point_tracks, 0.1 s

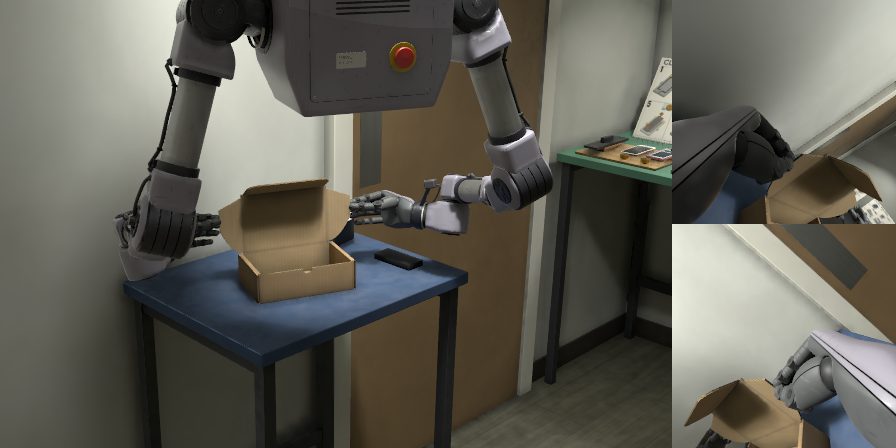R 39 -43 2122, -97 8 -23, -25 -31 92, 0, tips 14 40 123, 21 49 125, 5 49 125, -11 48 122, -29 50 110. L -257 -4 2006, 87 -16 47, 50 28 -82, 0, tips 15 -44 123, 21 -52 126, 5 -50 126, -11 -48 122, -29 -50 109. Base. Camera 796, 0 -95 -33
0: (403.6, 199.8, 2.150)
1: (353.6, 205.2, 2.113)
2: (351.2, 202.5, 2.131)
3: (0.014, 0.040, 0.123)
4: (0.021, 0.049, 0.125)
5: (0.005, 0.049, 0.125)
6: (-0.011, 0.048, 0.122)
7: (-0.029, 0.050, 0.110)
10: (159.1, 229.9, 1.950)
11: (215.2, 222.3, 1.998)
12: (211.5, 219.6, 2.015)
13: (0.015, -0.044, 0.123)
14: (0.021, -0.052, 0.126)
15: (0.005, -0.050, 0.126)
16: (-0.011, -0.048, 0.122)
17: (-0.029, -0.050, 0.109)
base: (0.000, 0.000, 0.000)

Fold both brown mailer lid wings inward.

0: (404.9, 205.5, 2.116)
1: (352.1, 208.5, 2.093)
2: (350.9, 205.7, 2.112)
3: (0.015, 0.046, 0.121)
4: (0.021, 0.045, 0.123)
5: (0.005, 0.046, 0.124)
6: (-0.011, 0.047, 0.122)
7: (-0.028, 0.048, 0.109)
10: (168.9, 235.2, 1.924)
11: (222.6, 224.8, 1.986)
12: (217.6, 222.3, 2.001)
13: (0.018, -0.064, 0.114)
14: (0.020, -0.036, 0.119)
15: (0.005, -0.042, 0.122)
16: (-0.011, -0.047, 0.122)
17: (-0.028, -0.048, 0.109)
